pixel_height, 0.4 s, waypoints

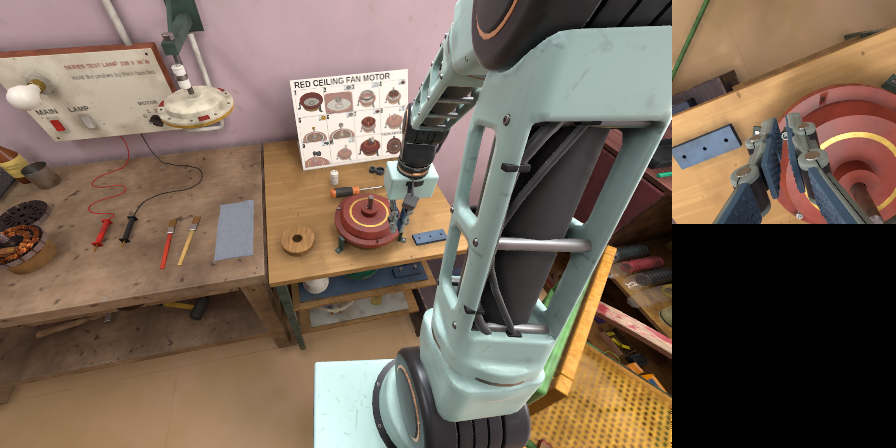R 156 538 428, 1 100 -1, -100 1 -8, 8. Base. Camera 670, 0 78 62, 100 0 0

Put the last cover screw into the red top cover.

R379234107499487501492 B500500500
